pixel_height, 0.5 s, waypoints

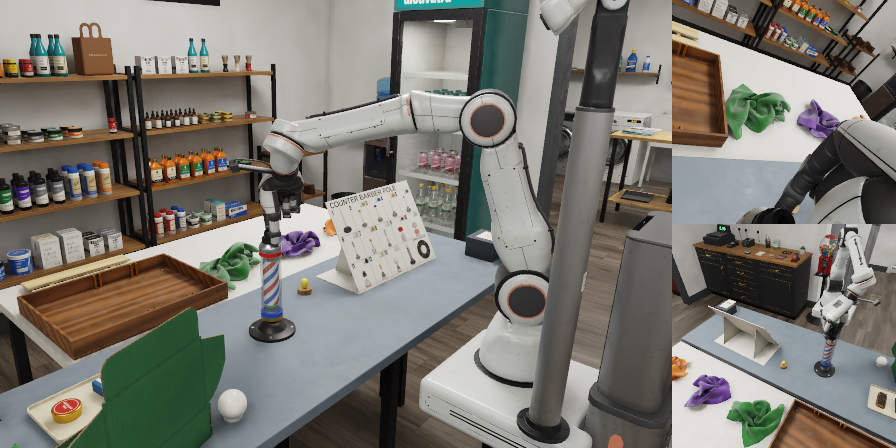R -154 446 1244, -1 100 -1, -21 1 98, 17, tips 17 40 176, 23 93 177, 9 64 89, -14 61 79, -31 59 72. Base. Camera 714, 0 32 95, 100 -1 0

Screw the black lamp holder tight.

R270235268500553499483t509518496i502485496m500500500r500500500l501499501 B500500500
